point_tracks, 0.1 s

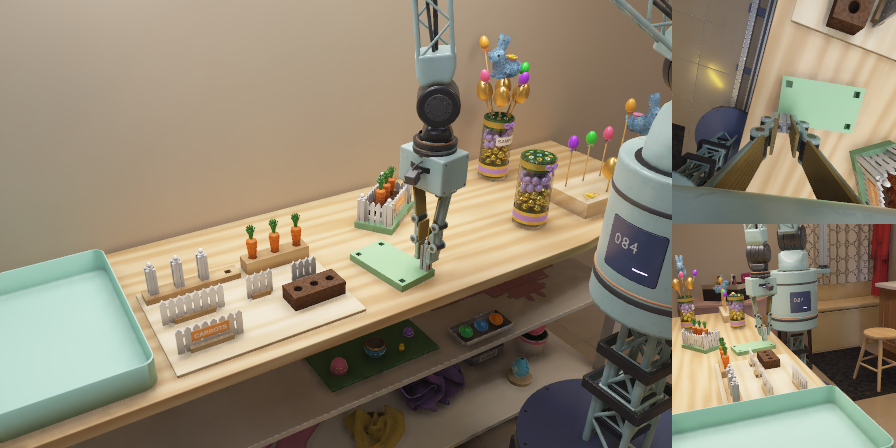R 200 58 1383, 1 87 48, -64 -37 67, 19. Base. Camera 1543, 0 -88 -48
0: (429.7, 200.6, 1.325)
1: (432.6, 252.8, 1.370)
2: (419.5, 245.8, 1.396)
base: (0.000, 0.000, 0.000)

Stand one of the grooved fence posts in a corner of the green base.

0: (429.3, 201.9, 1.325)
1: (429.0, 252.4, 1.376)
2: (422.1, 248.8, 1.390)
